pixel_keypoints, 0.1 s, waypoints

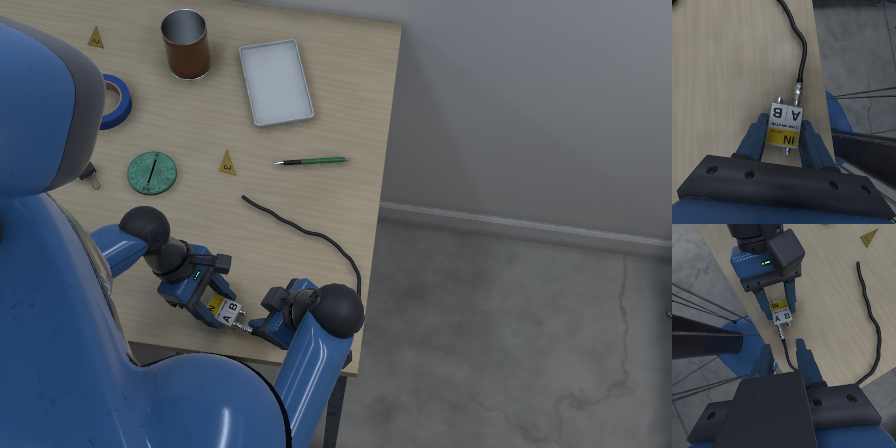R -108 141 1315, -48 11 87, 50 -78 38, 34. L -197 140 1423, 40 58 71, -40 81 -43, 45. Base. Camera 1359, 4 -45 -89

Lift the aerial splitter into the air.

R463632500421655500439613500 L346566500375644502391603499 B500500500
